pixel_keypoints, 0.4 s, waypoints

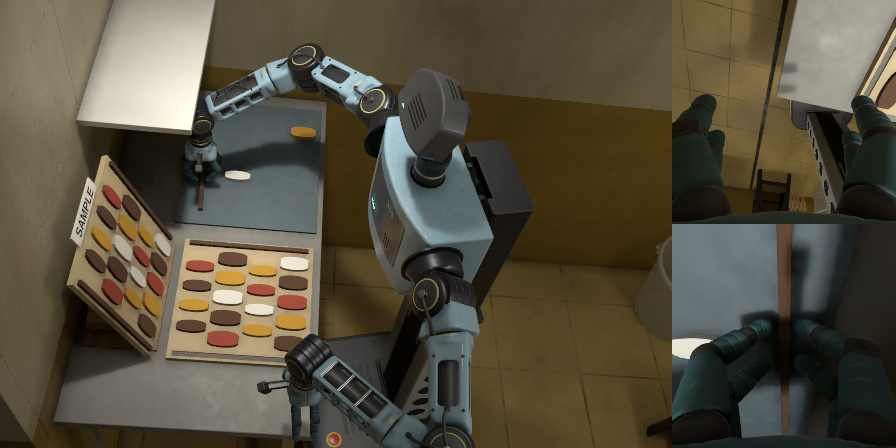R -366 -140 2009, -11 58 81, -99 -3 -12, 19, tips 19 -18 131, 19 17 131, -19 18 131, -19 -18 131. L -76 374 1526, -12 58 81, -20 -81 55, 112, tips 19 66 131, 19 -66 131, -19 -66 131, -19 66 131. Base. Camera 1628, 11 -58 -81

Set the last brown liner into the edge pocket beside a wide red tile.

R367364524377408523359407523t500500500i500500500m500500500r500500500 L468731500 B500500500
